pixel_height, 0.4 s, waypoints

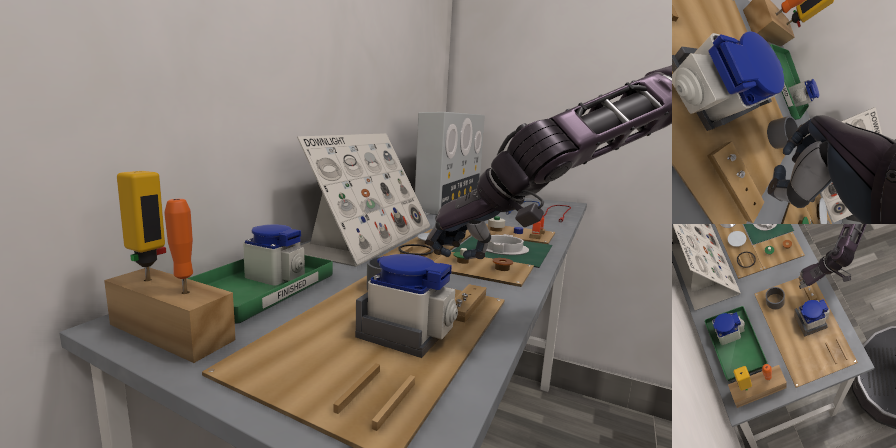R 187 199 626, 14 93 35, -92 -1 38, 8, tips 14 24 90, 15 54 91, 5 36 62, -8 34 55, -18 33 50. Base. Camera 283, 0 23 97, 100 0 0

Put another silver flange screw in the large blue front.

R463289031503492498499t500500500i500500500m500500500r500500500l500500500
